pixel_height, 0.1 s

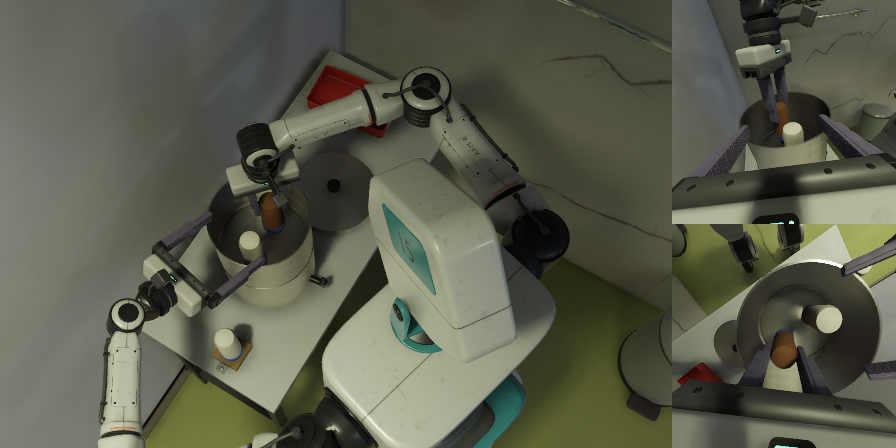R -145 1439 629, 0 100 0, -95 0 -31, 44. L -213 1396 535, 63 34 70, 74 0 -67, 128. Base. Camera 1696, -1 93 38, 100 1 0

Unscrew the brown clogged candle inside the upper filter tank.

R268204255501446500490 L231243284497500503501 B500500500
